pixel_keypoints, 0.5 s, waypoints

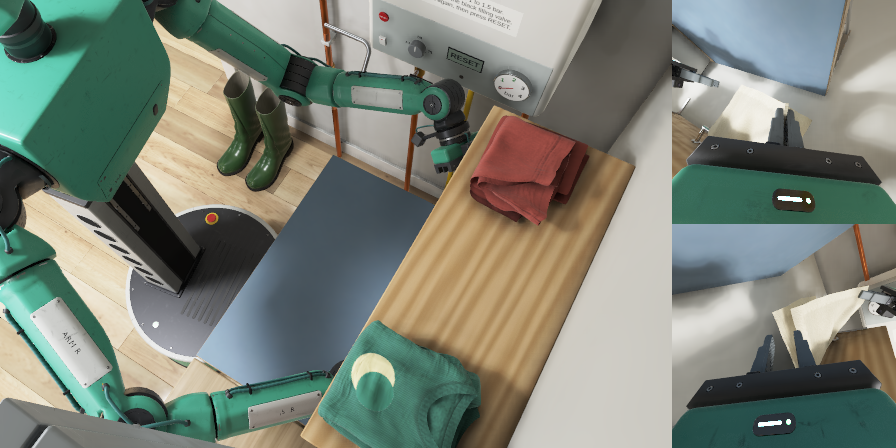R 211 211 1103, 88 -38 29, -43 -89 15, 29. L 285 -58 1190, 36 91 21, 78 -41 46, 3. Base. Camera 2142, -6 -40 -91

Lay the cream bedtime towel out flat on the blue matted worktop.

R560698503619674503604633504 L618375500639455499633459501 B500500500
